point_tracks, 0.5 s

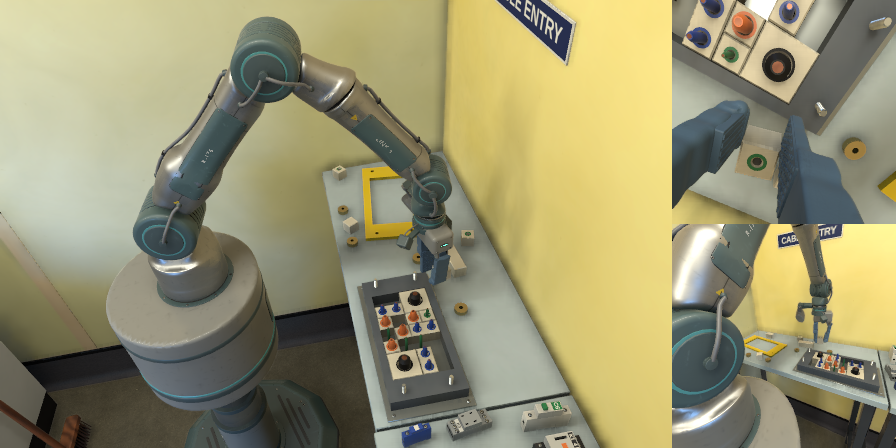R 206 97 1160, 11 73 68, -37 -60 71, 29. Base. Camera 973, -11 -74 -67
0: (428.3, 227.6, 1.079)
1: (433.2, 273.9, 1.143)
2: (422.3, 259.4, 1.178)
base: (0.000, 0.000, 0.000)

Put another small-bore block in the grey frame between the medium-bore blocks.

0: (384.0, 261.3, 1.024)
1: (387.5, 303.5, 1.098)
2: (385.1, 295.9, 1.113)
